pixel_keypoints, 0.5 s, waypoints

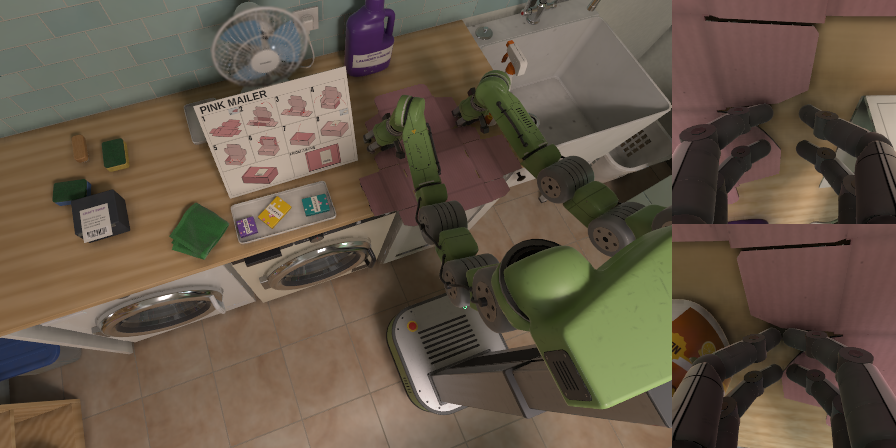R 430 -354 1332, 2 5 100, -95 31 0, 1, tips 19 -9 146, 18 7 145, -18 9 146, -18 -9 146. L 132 -258 1285, -25 14 96, -92 29 -28, 21, tips 18 20 147, 18 -17 146, -18 -20 147, -18 20 147. Base. Camera 2021, 2 -36 -93

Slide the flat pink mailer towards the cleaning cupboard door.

R641330496633347497625350497t500499500i500506503m500501501r500499501 L556367498535391497548386499t500501500i500493502m500500500r500500500 B500500500
